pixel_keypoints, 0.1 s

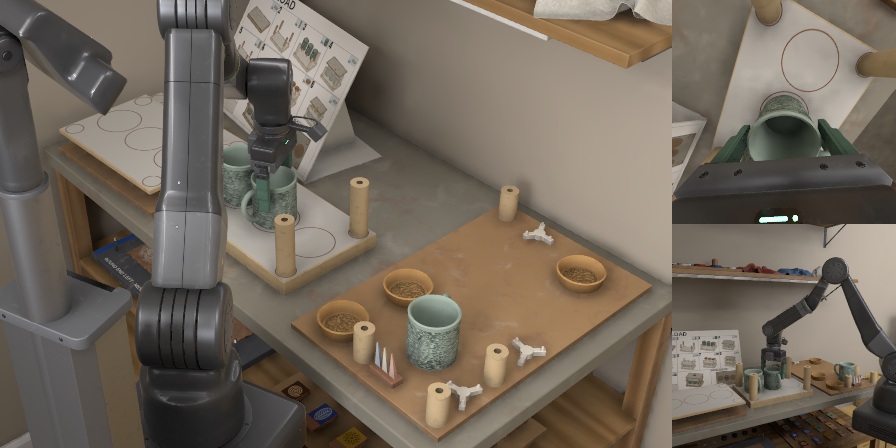R -111 -62 1883, -1 81 58, -32 55 -77, 95. Base. Camera 1142, 1 -81 -58

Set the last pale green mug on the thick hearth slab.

R437342490451402493425455488 B500500500
